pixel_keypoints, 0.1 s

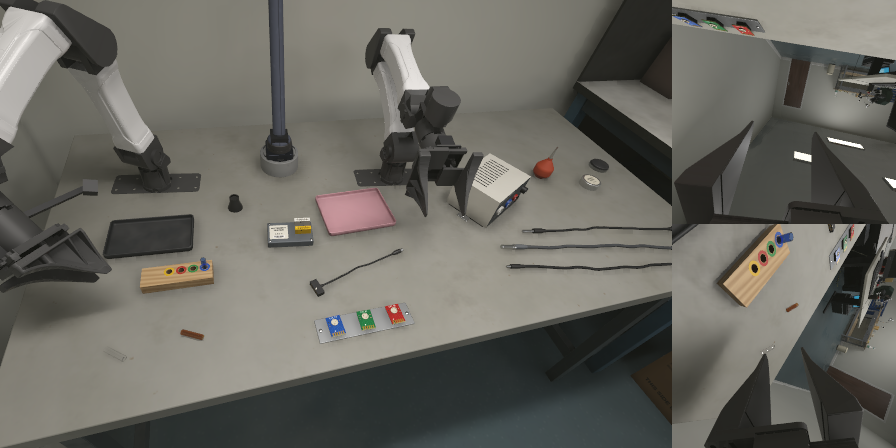R -386 77 610, 58 76 29, 76 -38 -53, 43. L 213 -27 742, 10 82 -56, 99 -2 13, 75. Camera 646, 10 -68 -72

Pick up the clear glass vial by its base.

R203492486252588485273567501
